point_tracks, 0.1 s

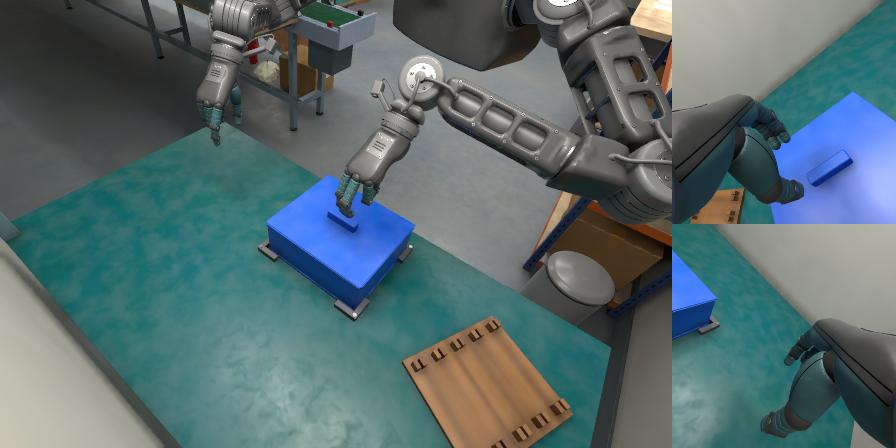R -241 -208 769, -8 66 75, -35 68 -64, 47, tips 15 4 124, 15 89 125, 6 43 74, -10 40 66. L 42 -44 645, -8 68 72, 66 -51 56, 51, tips 15 -14 125, 24 -81 125, 7 -80 126, -10 -40 62. Base. Camera 630, 8 -66 -74
0: (217.2, 76.3, 0.679)
1: (234.5, 121.7, 0.790)
2: (217.9, 137.0, 0.747)
3: (0.015, 0.004, 0.124)
4: (0.015, 0.089, 0.125)
5: (0.006, 0.043, 0.074)
6: (-0.010, 0.040, 0.066)
10: (367.7, 144.4, 0.558)
11: (369.4, 190.4, 0.664)
12: (345.6, 208.3, 0.625)
13: (0.015, -0.014, 0.125)
14: (0.024, -0.081, 0.125)
15: (0.007, -0.080, 0.126)
16: (-0.010, -0.040, 0.062)
base: (0.000, 0.000, 0.000)

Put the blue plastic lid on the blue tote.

0: (217.8, 76.5, 0.680)
1: (235.1, 121.9, 0.791)
2: (218.4, 137.1, 0.748)
3: (0.016, 0.004, 0.124)
10: (397.1, 152.7, 0.527)
11: (396.0, 198.2, 0.636)
12: (368.2, 219.3, 0.594)
13: (0.015, -0.009, 0.124)
14: (0.024, -0.084, 0.125)
15: (0.007, -0.083, 0.125)
16: (-0.010, -0.040, 0.065)
